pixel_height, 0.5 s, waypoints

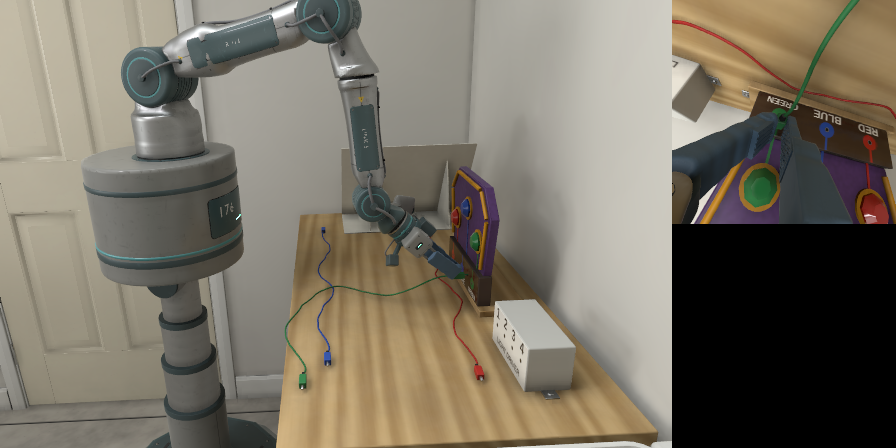R 246 478 1056, 74 67 4, -6 1 100, 10. Base. Camera 562, -1 32 95, 100 3 0

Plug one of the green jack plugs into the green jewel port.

R454278060500500497490 B500500500
